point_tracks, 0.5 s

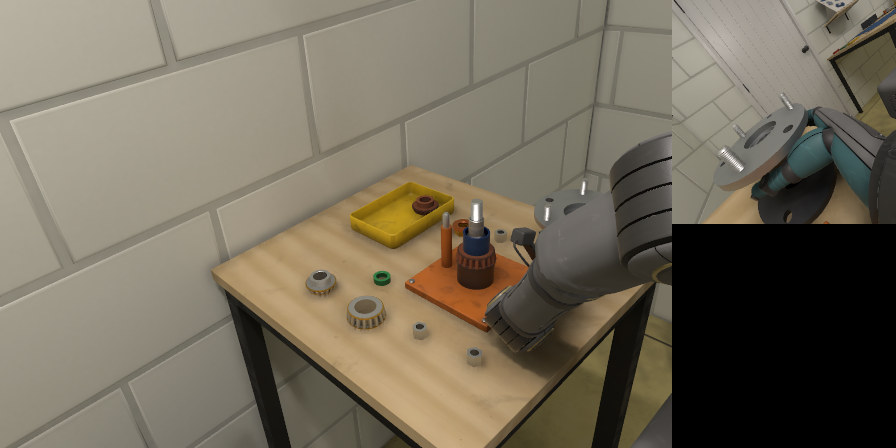R 351 15 780, 17 -44 88, 98 -3 -21, 81, tips 13 -9 104, 20 89 104, 5 90 105. Base. Camera 504, -12 -85 -51
0: (601.3, 277.1, 0.674)
1: (542.5, 234.1, 0.790)
2: (617.6, 232.5, 0.769)
3: (0.013, -0.009, 0.104)
4: (0.020, 0.089, 0.104)
5: (0.005, 0.090, 0.105)
base: (0.000, 0.000, 0.000)

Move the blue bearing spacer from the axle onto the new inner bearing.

0: (618.5, 285.8, 0.594)
1: (553.9, 246.8, 0.713)
2: (616.2, 243.8, 0.701)
3: (0.012, 0.004, 0.104)
4: (0.020, 0.070, 0.105)
5: (0.005, 0.073, 0.105)
